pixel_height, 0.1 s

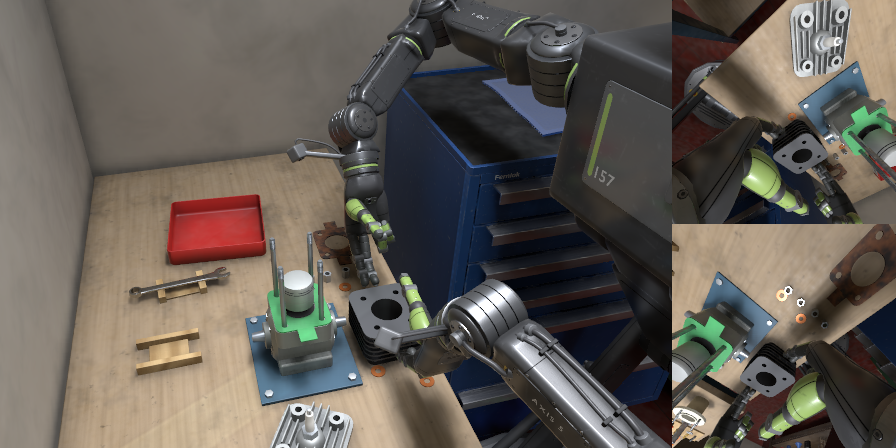R 57 592 753, 27 24 -93, -7 97 23, 96, tips 15 -12 123, 24 106 124, 6 106 125, -10 40 67, -21 38 64. L 96 592 612, -27 25 93, -6 -97 24, 96, tips 15 12 123, 24 -106 124, 6 -106 125, -10 -40 66, -21 -39 60. Base. Camera 706, 0 57 82, 100 0 0

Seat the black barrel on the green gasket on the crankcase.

R373260107t501500500i500500500m500501500r500500500l501500498 L405321107t500500500i500500500m500500500r500500501l500500500 B500500500
